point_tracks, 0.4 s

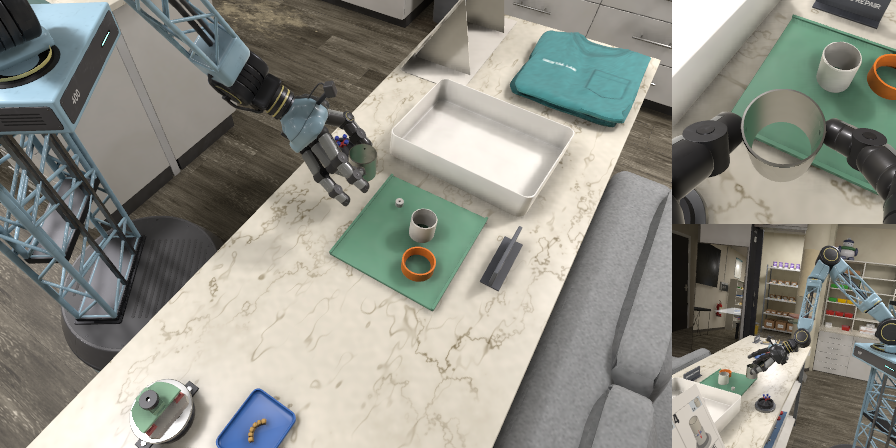R 47 -139 936, 80 47 38, -19 79 -58, 53, tips 0 -40 176, 30 94 176, 0 36 178, -30 94 176. Camera 808, -2 -59 -80
0: (309.7, 122.4, 0.890)
1: (360.8, 142.6, 0.957)
2: (354.9, 167.9, 0.915)
3: (0.000, -0.040, 0.176)
4: (0.030, 0.094, 0.176)
5: (0.000, 0.036, 0.178)
6: (-0.030, 0.094, 0.176)

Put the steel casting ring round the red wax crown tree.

0: (296.2, 97.6, 0.937)
1: (344.0, 116.6, 1.007)
2: (342.7, 135.1, 0.973)
3: (0.000, -0.033, 0.175)
4: (0.030, 0.095, 0.176)
5: (0.000, 0.026, 0.176)
6: (-0.030, 0.095, 0.176)
